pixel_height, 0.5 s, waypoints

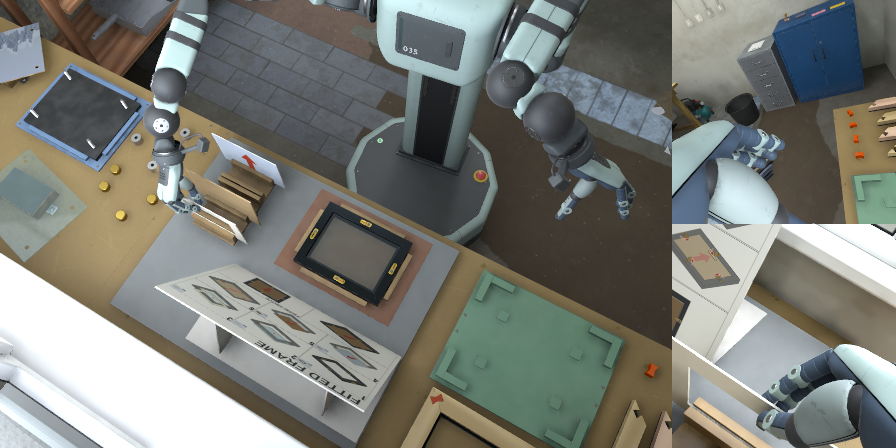R -371 1131 529, 39 91 -11, -50 11 -86, 0, tips 13 31 105, 20 44 105, 6 44 106, -8 34 56. L 360 881 381, 1 90 -43, -100 0 -2, 81, tips 13 10 103, 18 -89 104, 3 -89 105, -11 -90 102. Base. Camera 1265, -5 92 39, 100 6 0

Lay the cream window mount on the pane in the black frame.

R194204136500500500499t501517494i498496497m499490495r500500495 L592212384500500500500 B500500500
